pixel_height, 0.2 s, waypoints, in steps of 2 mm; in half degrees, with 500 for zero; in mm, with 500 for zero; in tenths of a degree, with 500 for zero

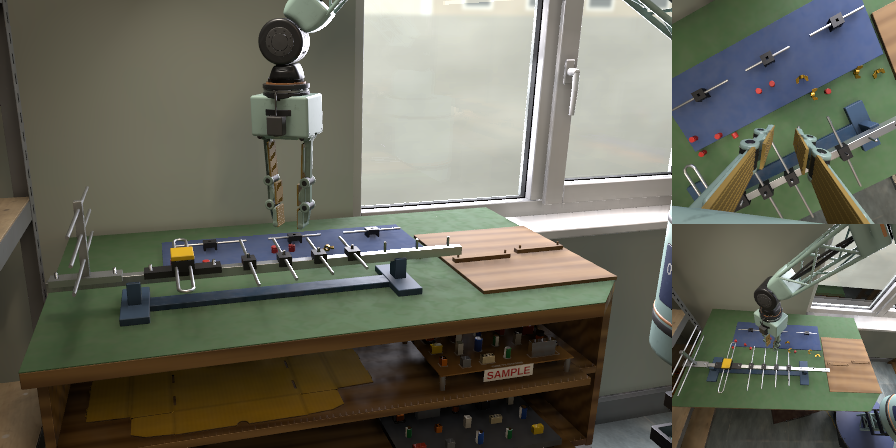R -91 367 1264, 2 100 0, 94 -2 -34, 40. Base. Camera 1293, 0 29 96, 100 0 0

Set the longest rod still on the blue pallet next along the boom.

R265213458501530502500
